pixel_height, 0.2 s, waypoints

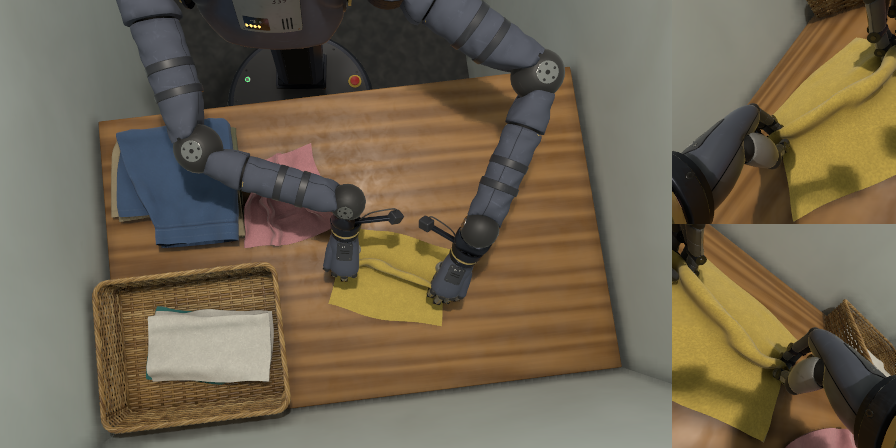R 31 1148 15, -1 100 -9, -6 -9 -99, 0, tips 19 40 123, 21 56 126, 6 54 126, -12 47 122, -28 49 109. L 233 1149 -27, -3 100 -8, 34 8 94, 0, tips 16 -50 118, 18 -64 125, 3 -61 124, -13 -57 122, -27 -58 109. Base. Camera 1169, 0 100 10, 100 0 0

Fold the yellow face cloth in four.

R348268081488491500499t503540476i497472486m499484492r500500500l500501500 L443282080488491504500t505476484i502526489m501512495r500499500l500499500 B500500500
